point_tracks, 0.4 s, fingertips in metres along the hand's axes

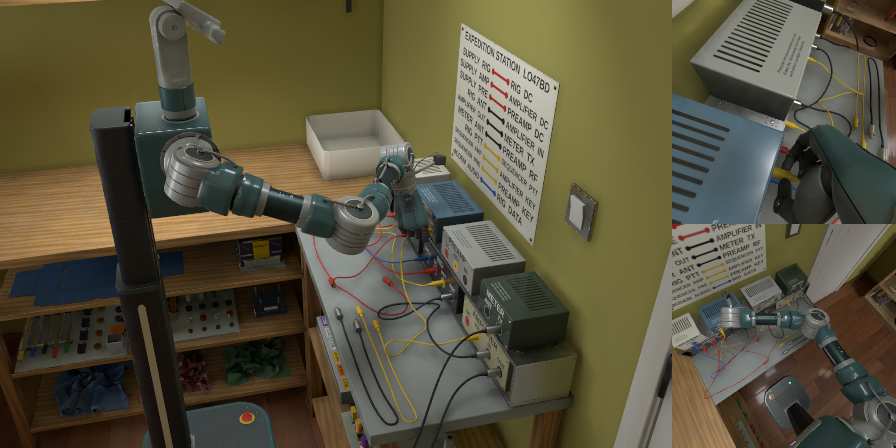R 228 24 1732, 26 55 79, 11 80 -59, 2, tips 15 35 106, 18 58 109, 6 46 63, -10 43 56, -22 42 51. Base. Camera 1031, -1 -86 -51
0: (414.7, 205.8, 1.637)
1: (421.5, 228.8, 1.738)
2: (423.1, 235.6, 1.725)
3 thumb: (0.015, 0.035, 0.106)
4 index: (0.018, 0.058, 0.109)
5 middle: (0.006, 0.046, 0.063)
6 ring: (-0.010, 0.043, 0.056)
7 little: (-0.022, 0.042, 0.051)
base: (0.000, 0.000, 0.000)

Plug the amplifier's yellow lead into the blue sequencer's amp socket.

0: (412.1, 204.2, 1.630)
1: (418.8, 226.2, 1.733)
2: (421.2, 235.5, 1.715)
3 thumb: (0.016, 0.030, 0.107)
4 index: (0.017, 0.064, 0.108)
5 middle: (0.006, 0.045, 0.067)
6 ring: (-0.010, 0.042, 0.058)
7 little: (-0.022, 0.041, 0.052)
